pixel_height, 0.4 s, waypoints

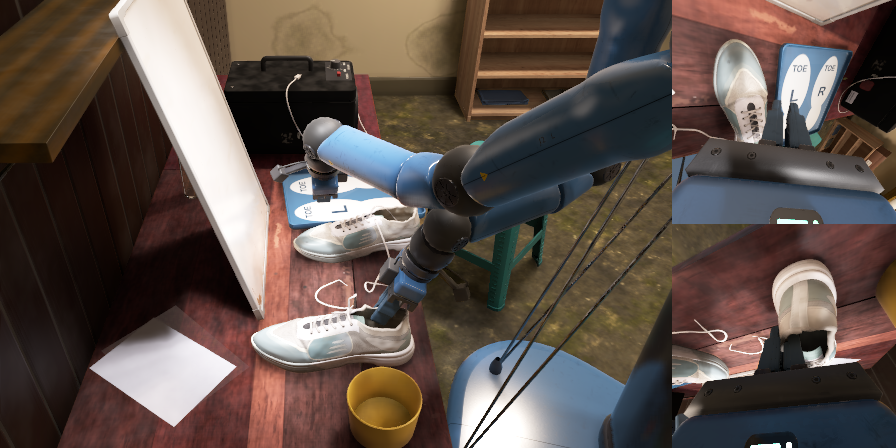R 89 767 759, -42 91 4, -13 -1 -99, 8. L -20 690 1032, -2 86 51, -8 -51 85, 10. Base. Camera 825, 1 60 80, 100 -1 0

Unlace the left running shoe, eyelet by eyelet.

R380314054500500500492 L329233150488510463500 B500500500
